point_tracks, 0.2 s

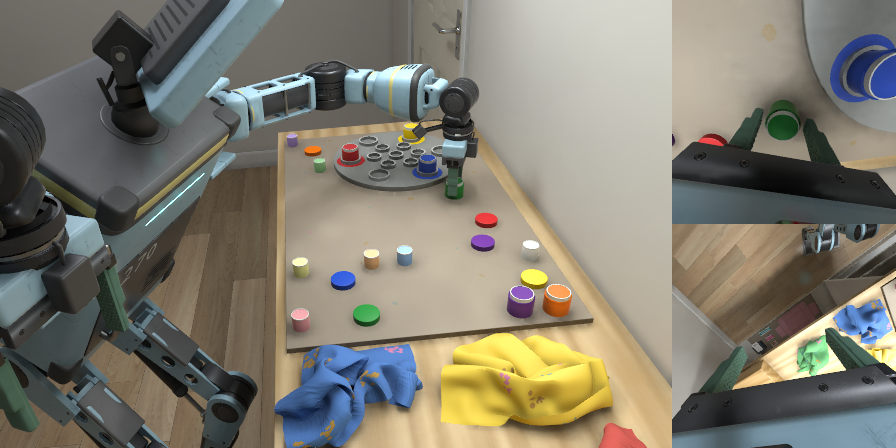R -232 123 508, 6 85 53, 32 -52 79, 110. L 276 -93 1332, 6 85 53, 33 -52 79, 57. Base. Camera 1484, -6 -85 -53
0: (25.4, 250.1, 0.445)
1: (16.1, 419.6, 0.457)
2: (117.7, 314.3, 0.560)
10: (456.4, 135.0, 1.269)
11: (456.7, 175.5, 1.363)
12: (451.2, 190.9, 1.302)
base: (0.000, 0.000, 0.000)

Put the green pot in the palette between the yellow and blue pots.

0: (25.4, 250.7, 0.445)
1: (16.1, 420.3, 0.456)
2: (117.7, 314.9, 0.560)
10: (456.2, 137.1, 1.271)
11: (456.6, 177.3, 1.365)
12: (451.1, 192.9, 1.304)
